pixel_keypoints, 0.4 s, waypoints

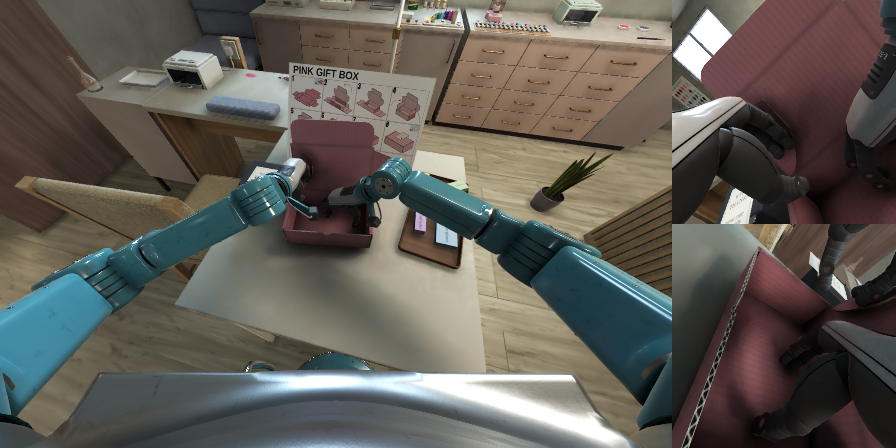R 15 -15 646, 0 55 83, -89 -37 25, 69, tips 15 5 124, 21 88 125, 4 89 125. L -86 -95 584, 8 22 97, -12 97 -21, 35, tips 15 -21 125, 22 -71 126, 4 -70 125. Base. Head 0 56. Camera 1323, 0 -56 -83

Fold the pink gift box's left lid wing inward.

R505455521517503517493489515t502504500i501499500m499504502 L462407516469456513470423515t500500500i499499500m501497501 B500500500 E500500
